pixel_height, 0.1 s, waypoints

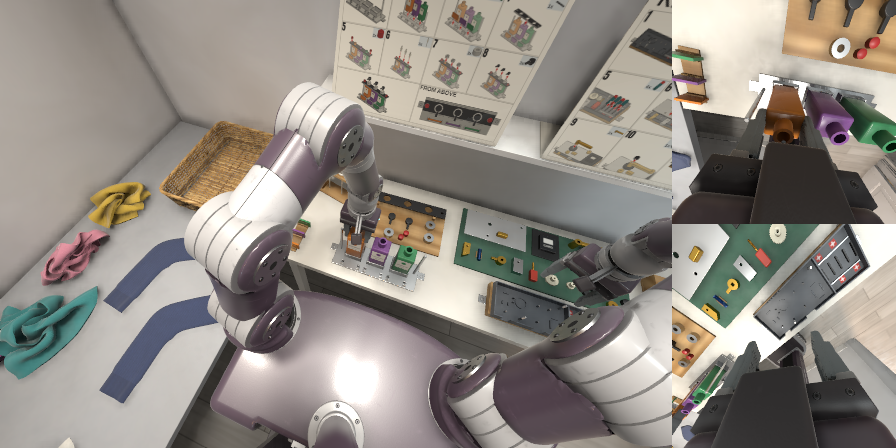R 523 608 194, 0 100 1, 59 1 -80, 74. L 61 687 373, 0 100 -1, 93 0 -36, 49. Base. Camera 824, 0 86 51, 100 0 0

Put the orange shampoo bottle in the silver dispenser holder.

R564285215 L357236121501500500489 B500501500
